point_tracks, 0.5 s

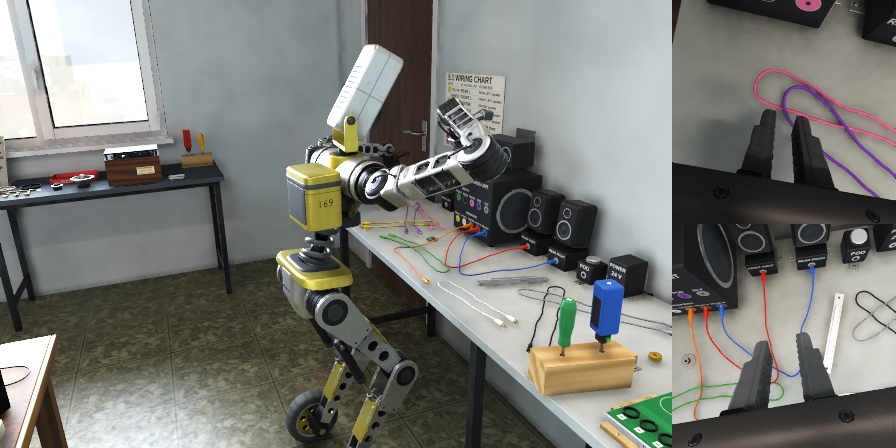R 424 -162 1519, 54 68 50, 43 28 -86, 23. L 308 -153 2309, 48 77 42, 30 30 -91, 16. Base. Camera 698, -4 -94 -33
0: (464.2, 135.7, 1.459)
1: (476.7, 165.7, 1.537)
2: (486.7, 168.6, 1.500)
10: (393.1, 166.0, 2.260)
11: (406.7, 189.3, 2.293)
12: (403.3, 187.3, 2.326)
base: (0.000, 0.000, 0.000)

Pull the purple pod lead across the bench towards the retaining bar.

10: (399.6, 175.8, 2.285)
11: (413.0, 198.9, 2.316)
12: (409.8, 196.8, 2.349)
